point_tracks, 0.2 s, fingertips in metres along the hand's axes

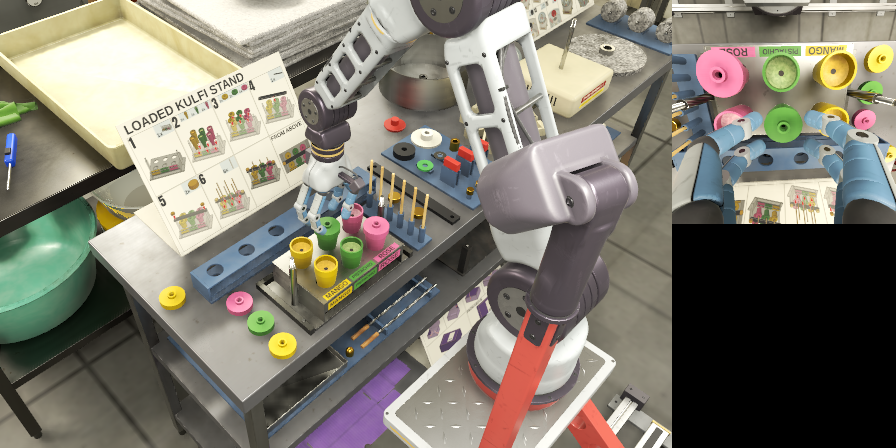R -17 -15 1226, -1 75 66, -71 46 -53, 46, tips 18 -31 147, 18 31 146, -18 31 146, -18 -31 147. Camera 992, 0 -71 -70
0: (326.5, 165.7, 1.146)
1: (338.3, 207.7, 1.244)
2: (314.0, 223.0, 1.209)
3 thumb: (0.018, -0.031, 0.147)
4 index: (0.018, 0.031, 0.146)
5 middle: (-0.018, 0.031, 0.146)
6 ring: (-0.018, -0.031, 0.147)

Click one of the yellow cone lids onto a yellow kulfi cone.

0: (326.2, 164.6, 1.143)
1: (338.3, 206.6, 1.241)
2: (313.5, 222.2, 1.205)
3 thumb: (0.018, -0.032, 0.147)
4 index: (0.018, 0.032, 0.146)
6 ring: (-0.018, -0.032, 0.147)
